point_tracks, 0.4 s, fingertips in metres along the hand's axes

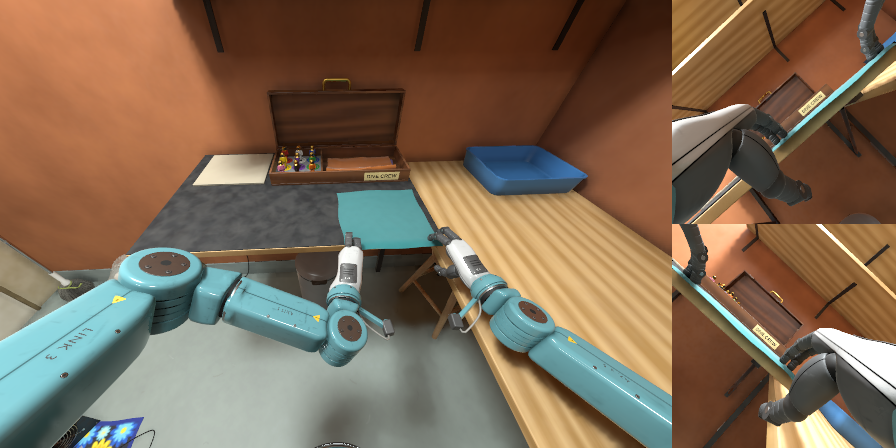R 256 74 572, -14 3 99, -14 -99 1, 63, tips 15 8 124, 21 86 125, 4 86 125. L 41 87 563, 5 2 100, -5 100 -2, 73, tips 15 -2 124, 21 -90 125, 4 -90 125. Base. Head -3 43. Camera 427, 0 -73 -68
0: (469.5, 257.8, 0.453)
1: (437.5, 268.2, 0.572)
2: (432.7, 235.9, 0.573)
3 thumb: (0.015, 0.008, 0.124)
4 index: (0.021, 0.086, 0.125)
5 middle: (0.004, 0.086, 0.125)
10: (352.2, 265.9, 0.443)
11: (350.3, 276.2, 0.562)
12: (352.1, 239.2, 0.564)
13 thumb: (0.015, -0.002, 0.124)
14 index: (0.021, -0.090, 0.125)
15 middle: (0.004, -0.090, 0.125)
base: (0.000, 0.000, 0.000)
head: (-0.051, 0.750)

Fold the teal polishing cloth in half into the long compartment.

0: (469.3, 261.2, 0.454)
1: (437.1, 268.9, 0.572)
2: (433.0, 242.2, 0.574)
4 index: (0.021, 0.078, 0.126)
5 middle: (0.004, 0.074, 0.123)
10: (352.8, 269.6, 0.442)
11: (350.8, 277.2, 0.561)
12: (352.5, 245.8, 0.563)
14 index: (0.021, -0.080, 0.126)
15 middle: (0.004, -0.083, 0.124)
head: (-0.051, 0.747)
